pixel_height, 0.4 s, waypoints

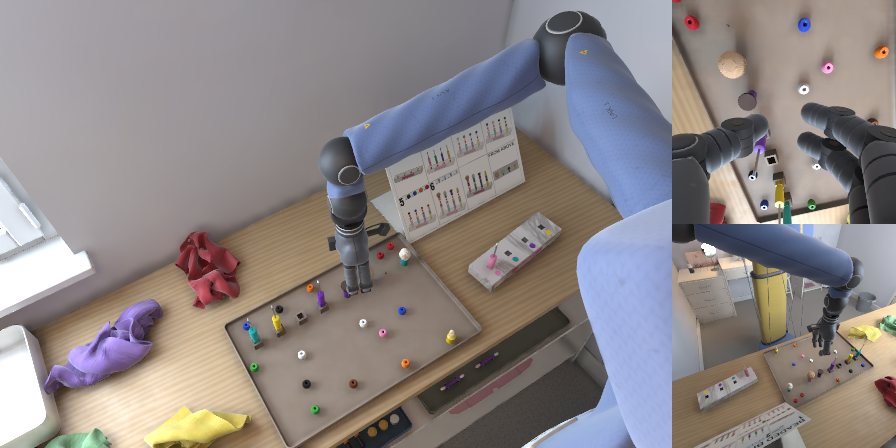R -23 1085 693, 2 100 -3, 22 -3 -98, 28, tips 0 -26 177, 15 25 178, -15 24 178. Base. Camera 1258, -5 79 61, 100 6 0

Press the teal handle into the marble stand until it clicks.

R291293178501502502501t500500500i500500500m500500500 B500500500
